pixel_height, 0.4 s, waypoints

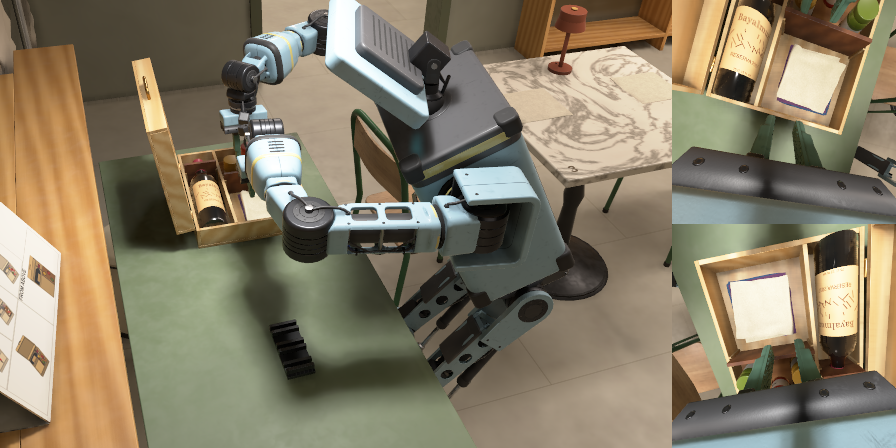R -194 1041 1584, 3 99 -14, -94 -2 -35, 30. L -147 1038 1427, -13 94 32, 93 0 37, 26. Base. Camera 1192, 2 62 78, 100 -3 0

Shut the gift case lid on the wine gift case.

R246141186498494508500 L269190185496490499505 B500500500
